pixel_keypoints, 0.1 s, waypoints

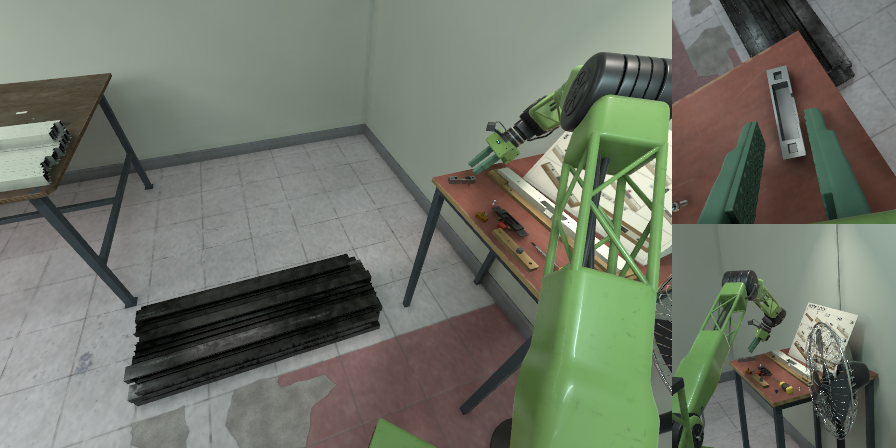R 464 -186 1053, -63 56 54, -3 -71 71, 33. Camera 1519, 0 -71 -71

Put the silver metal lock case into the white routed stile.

R663387510634429510629416510
